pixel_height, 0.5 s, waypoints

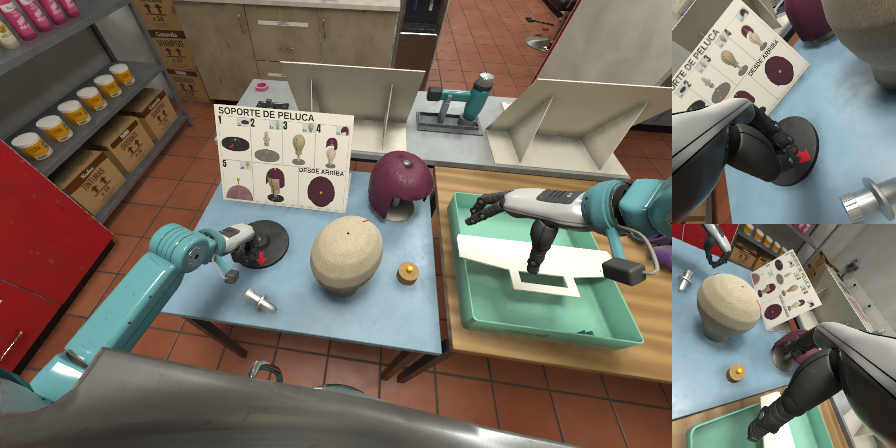R 276 385 244, 0 100 0, -57 0 82, 96, tips 15 -12 123, 21 106 124, 4 106 125. L -214 592 331, 0 100 0, -34 0 -94, 0, tips 13 -41 122, 22 -51 126, 3 -50 125. Base. Head 10 54. Camera 710, 0 81 59, 100 0 0

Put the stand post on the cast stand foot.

R501240326500500500500t500500500 L248256119500500500500t501497499i500503499m500502500 B409451503
